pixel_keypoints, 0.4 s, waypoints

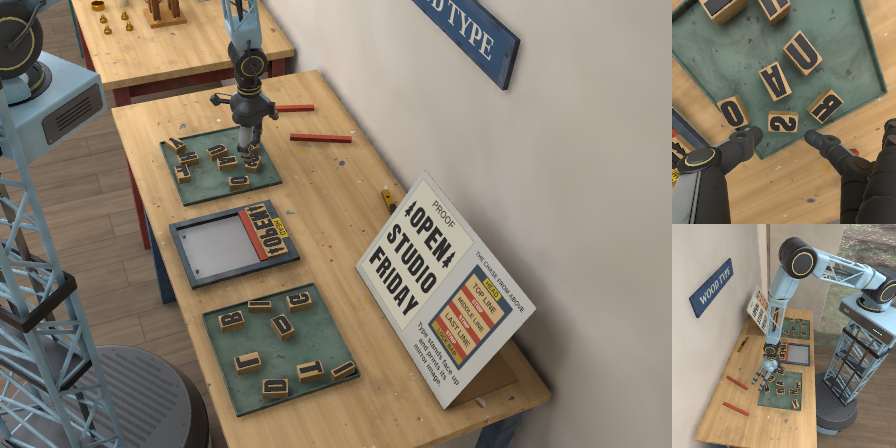R -223 -208 1893, -5 69 72, 20 -70 68, 56, tips 0 -41 176, 30 125 157, 0 38 178, -30 125 157. Base. Camera 2139, 5 -71 -71

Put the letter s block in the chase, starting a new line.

R414332502411400501420370504t500500500i500499500m500500500r500500500 B500500500
